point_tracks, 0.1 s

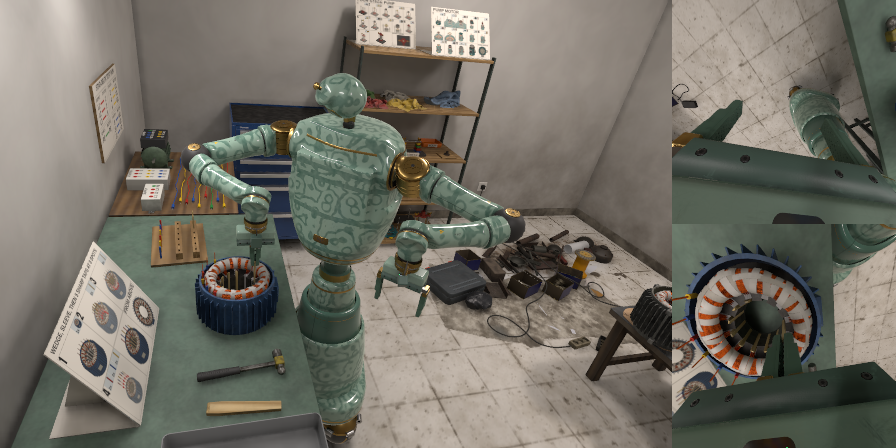R -253 116 1327, -11 86 49, 97 -2 26, 3. L 168 213 1156, -11 86 50, -86 -33 38, 110. Base. Camera 1772, 11 -86 -49
0: (254.7, 227.0, 1.268)
1: (250.1, 260.3, 1.324)
2: (257.7, 259.9, 1.330)
10: (405.6, 265.8, 1.096)
11: (375.4, 292.2, 1.180)
12: (419.5, 311.5, 1.131)
base: (0.000, 0.000, 0.000)

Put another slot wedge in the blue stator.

0: (254.3, 228.4, 1.269)
1: (250.2, 261.5, 1.326)
2: (256.7, 261.2, 1.331)
10: (405.5, 265.7, 1.096)
11: (375.3, 292.1, 1.180)
12: (419.4, 311.4, 1.131)
